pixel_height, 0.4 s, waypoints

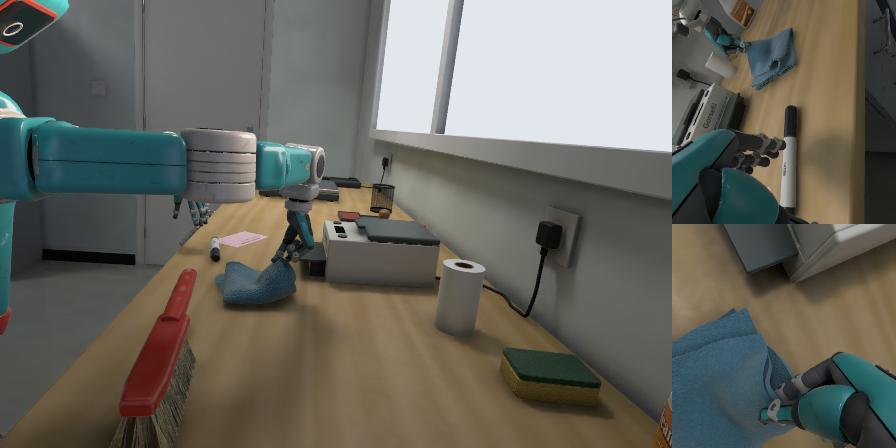R -74 221 663, -60 79 -15, 77 62 19, 0, tips 9 26 83, 10 39 84, 4 30 42, -7 28 37, -14 27 34. L -305 225 895, 0 100 0, -83 0 56, 63, tips 10 8 81, 14 -68 82, 3 -70 83, -9 -70 81, -18 -67 68. Camera 287, 2 22 97, 100 -9 0

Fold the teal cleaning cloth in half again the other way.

R278266053500500500501t503523490i504479490m500500500r500500500l500500500 L186218063t500499500i500499500m500500500r500500500l500500500
